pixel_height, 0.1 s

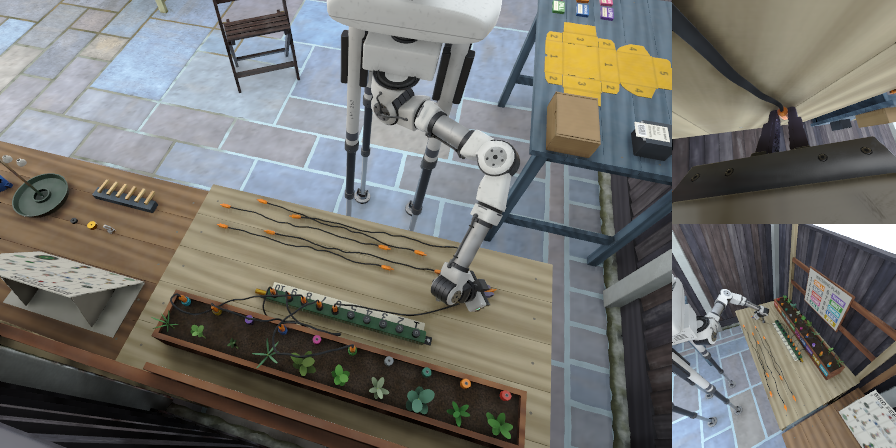R 438 1134 419, 74 64 21, -28 0 96, 12. Base. Camera 1151, -2 86 51, 100 2 0

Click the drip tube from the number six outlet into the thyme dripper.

R487290023499500501488 B500500500
